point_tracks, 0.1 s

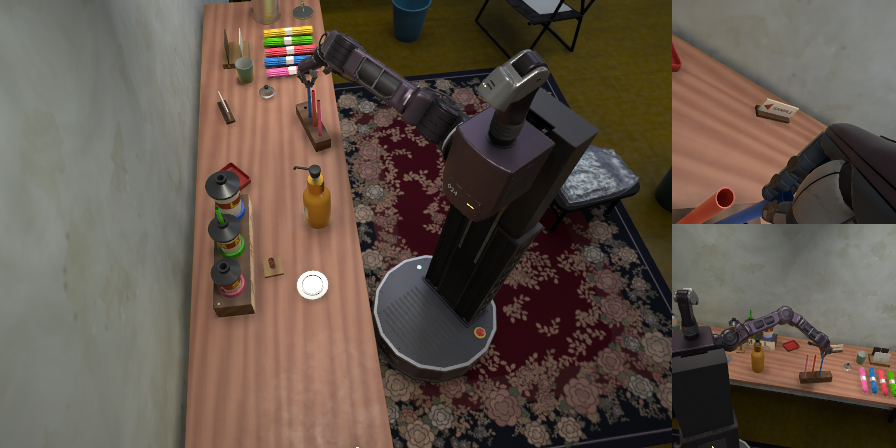R -96 -484 1650, 0 53 85, -96 -22 14, 2, tips 12 29 105, 20 40 105, 5 47 106, -8 33 52, -17 33 48. Base. Camera 2160, -1 -52 -85
0: (305.2, 54.2, 1.548)
1: (310.2, 83.5, 1.648)
2: (304.1, 82.4, 1.651)
3: (0.012, 0.029, 0.105)
4: (0.020, 0.040, 0.105)
5: (0.005, 0.047, 0.106)
6: (-0.008, 0.033, 0.052)
7: (-0.017, 0.033, 0.048)
base: (0.000, 0.000, 0.000)

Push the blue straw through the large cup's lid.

0: (305.2, 54.2, 1.548)
1: (309.9, 83.4, 1.648)
2: (304.3, 82.4, 1.651)
3: (0.014, 0.042, 0.101)
4: (0.018, 0.035, 0.104)
5: (0.005, 0.040, 0.103)
6: (-0.008, 0.034, 0.051)
7: (-0.017, 0.033, 0.046)
